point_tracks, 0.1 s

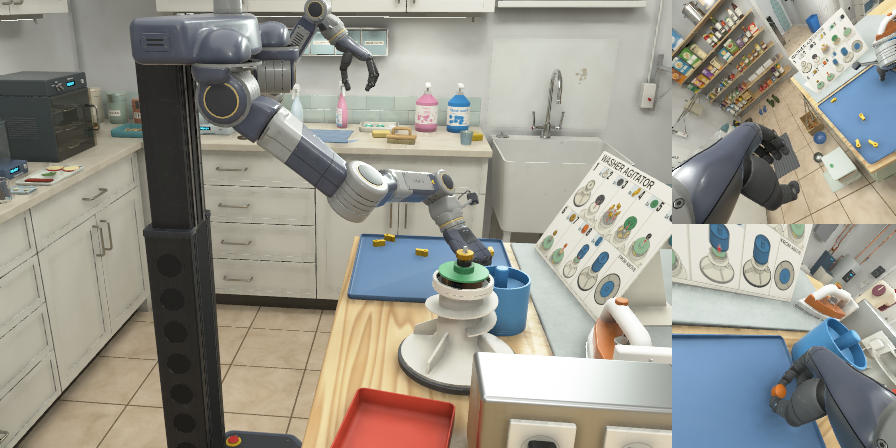R 309 140 1414, 0 94 34, 62 27 -74, 7, tips 18 31 124, 16 60 126, 7 45 63, -10 43 55, -22 42 50. L 62 -389 1756, 0 94 34, -99 -3 10, 40, tips 15 -19 124, 21 -74 125, 4 -75 125, -12 -75 122, -27 -77 109. Base. Camera 635, 0 -94 -34
0: (475.4, 235.1, 1.374)
1: (466.8, 282.5, 1.424)
2: (476.0, 286.5, 1.404)
3: (0.018, 0.031, 0.124)
4: (0.016, 0.060, 0.126)
5: (0.007, 0.045, 0.063)
6: (-0.010, 0.043, 0.055)
7: (-0.022, 0.042, 0.050)
10: (357.4, 40.9, 1.716)
11: (346.4, 85.0, 1.759)
12: (367.6, 85.3, 1.753)
13: (0.015, -0.019, 0.124)
14: (0.021, -0.074, 0.125)
15: (0.004, -0.075, 0.125)
16: (-0.012, -0.075, 0.122)
17: (-0.027, -0.077, 0.109)
base: (0.000, 0.000, 0.000)

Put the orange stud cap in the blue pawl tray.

0: (475.2, 238.0, 1.375)
1: (466.3, 285.1, 1.427)
2: (476.1, 289.3, 1.406)
3: (0.018, 0.029, 0.124)
4: (0.015, 0.062, 0.126)
10: (357.5, 40.9, 1.716)
11: (346.4, 85.0, 1.760)
12: (367.7, 85.3, 1.754)
14: (0.021, -0.073, 0.125)
17: (-0.027, -0.078, 0.109)
